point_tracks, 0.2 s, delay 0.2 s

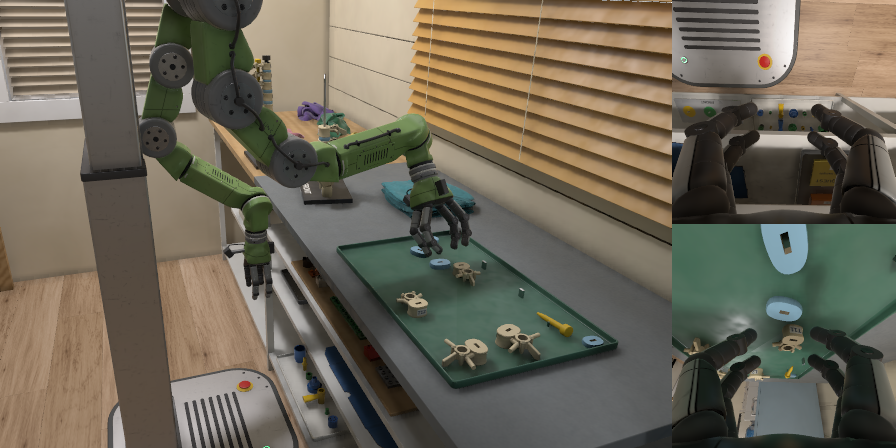R 236 46 1215, 28 96 -9, 84 -20 51, 58, tips 18 -37 146, 18 37 146, -18 37 146, -18 -37 146. L -220 180 1598, -2 92 39, -35 -37 86, 59, tips 18 38 146, 18 -38 147, -18 -38 146, -18 38 147. Base. Camera 1320, 2 -92 -39
0: (428.4, 191.4, 1.226)
1: (431.2, 248.3, 1.195)
2: (458.2, 240.5, 1.235)
3: (0.018, -0.037, 0.146)
4: (0.018, 0.037, 0.146)
5: (-0.018, 0.037, 0.146)
6: (-0.018, -0.037, 0.146)
10: (255.6, 248.2, 1.552)
11: (254.0, 280.2, 1.632)
12: (260.4, 293.2, 1.564)
13: (0.018, 0.038, 0.146)
14: (0.018, -0.038, 0.147)
15: (-0.018, -0.038, 0.146)
16: (-0.018, 0.038, 0.147)
base: (0.000, 0.000, 0.000)

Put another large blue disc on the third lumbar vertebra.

0: (427.9, 195.8, 1.232)
1: (430.7, 252.6, 1.201)
2: (457.6, 244.7, 1.241)
3: (0.018, -0.038, 0.146)
10: (255.6, 248.2, 1.552)
11: (253.9, 280.2, 1.632)
12: (260.4, 293.3, 1.564)
15: (-0.018, -0.038, 0.147)
